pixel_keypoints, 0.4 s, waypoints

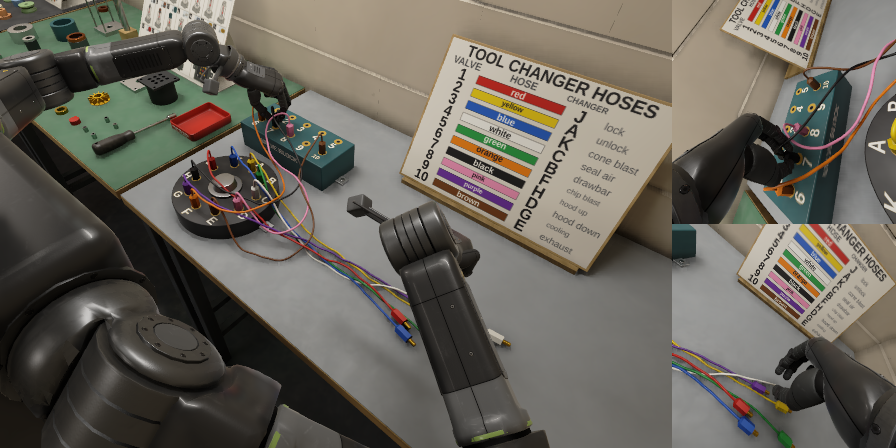R 150 86 673, 0 68 73, 66 -55 51, 14, tips 15 32 125, 23 62 126, 6 62 125, -10 40 66, -21 39 59. L -145 -254 982, 9 52 85, -99 11 3, 7, tips 14 -35 123, 23 -59 125, 5 -55 125, -10 -43 56, -22 -42 51. Base. Camera 645, 0 -68 -73

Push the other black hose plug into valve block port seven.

R601528544582608537595587539t500500500i500500500m500500500r500500500l500500500 L427285514434347513442346513t501487495i499509497m500506497r500500500l501501501 B500500500
